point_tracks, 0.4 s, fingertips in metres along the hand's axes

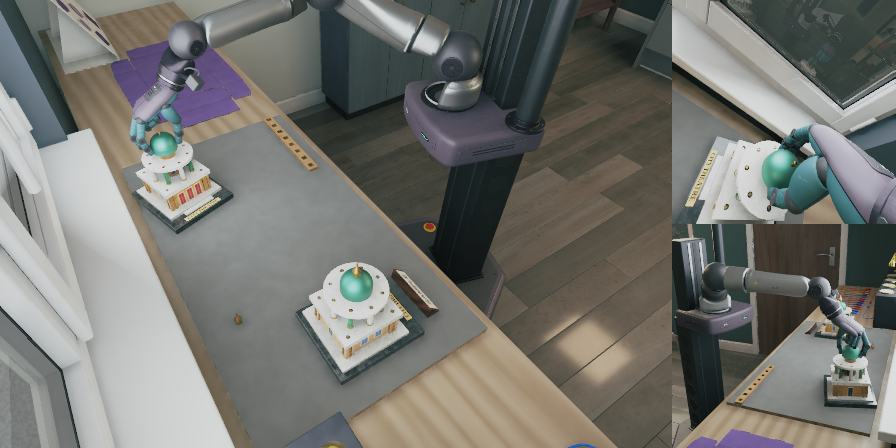R -392 -182 1033, 0 69 73, -86 37 -35, 50, tips 14 14 124, 24 78 125, 6 79 125, -10 43 56, -22 41 51. Base. Camera 798, -1 -69 -73
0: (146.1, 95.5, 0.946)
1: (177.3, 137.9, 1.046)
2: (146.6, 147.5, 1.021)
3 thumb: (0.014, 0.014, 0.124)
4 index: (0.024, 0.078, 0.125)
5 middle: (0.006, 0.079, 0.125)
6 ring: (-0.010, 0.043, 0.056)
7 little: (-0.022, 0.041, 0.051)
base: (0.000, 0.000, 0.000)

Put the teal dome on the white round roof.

0: (148.1, 100.3, 0.955)
1: (175.6, 143.0, 1.052)
2: (151.6, 150.6, 1.032)
3 thumb: (0.015, 0.034, 0.120)
4 index: (0.023, 0.068, 0.124)
5 middle: (0.006, 0.070, 0.123)
6 ring: (-0.010, 0.042, 0.056)
7 little: (-0.021, 0.041, 0.051)
